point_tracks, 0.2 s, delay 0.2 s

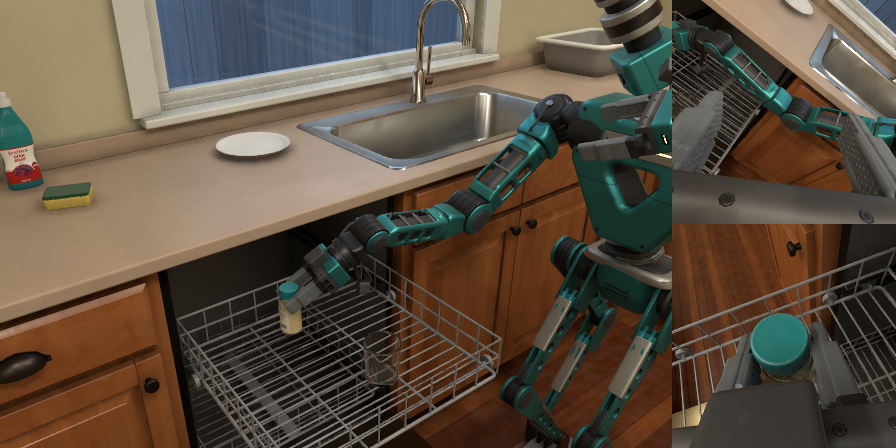R -95 149 1167, -78 63 -5, -38 -40 83, 42. L 411 -144 916, -64 4 76, 55 -66 50, 94. Camera 859, -3 -90 -45
0: (334.2, 260.2, 1.172)
1: (292.2, 306.4, 1.141)
2: (282.5, 290.4, 1.193)
10: (683.2, 116.9, 0.825)
11: (610.4, 109.7, 0.945)
12: (586.4, 152.5, 0.888)

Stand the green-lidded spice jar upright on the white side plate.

0: (324.2, 224.0, 1.131)
1: (277.8, 268.4, 1.108)
2: (271.4, 255.1, 1.155)
10: (683.4, 116.8, 0.825)
11: (610.6, 109.6, 0.945)
12: (586.5, 152.5, 0.888)
